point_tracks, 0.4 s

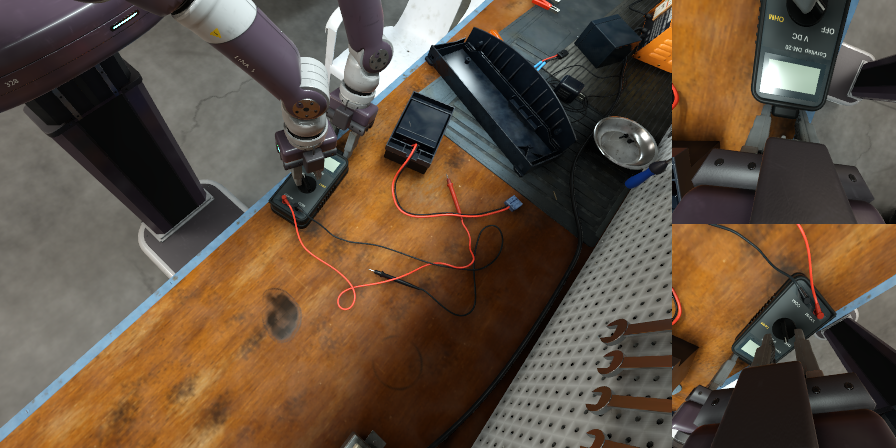R -57 -98 701, -7 39 92, -92 32 -21, 30. L 7 -168 801, -25 63 74, -84 -52 17, 36. Camera 693, 6 -39 -92
0: (305.1, 134.6, 0.591)
1: (317.8, 169.0, 0.707)
2: (293.5, 176.5, 0.696)
10: (353.2, 100.1, 0.712)
11: (327.5, 141.4, 0.805)
12: (348.5, 153.6, 0.796)

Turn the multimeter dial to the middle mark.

0: (304.7, 135.8, 0.595)
1: (317.5, 169.6, 0.710)
2: (293.4, 177.2, 0.700)
10: (353.0, 100.1, 0.712)
11: (333.9, 145.2, 0.803)
12: (341.5, 149.7, 0.799)
